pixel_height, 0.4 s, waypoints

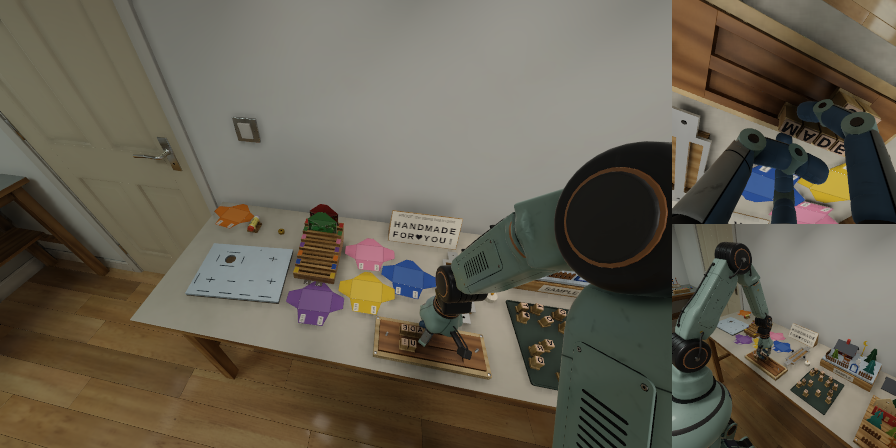R 252 684 285, 4 100 3, -96 3 27, 34, tips 0 29 102, 20 11 146, -19 11 147. Base. Head 11 44. Camera 737, 0 70 71, 100 0 0

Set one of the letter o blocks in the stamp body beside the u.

R438327078500512501501t500500500i500500500m500500500 B500500500
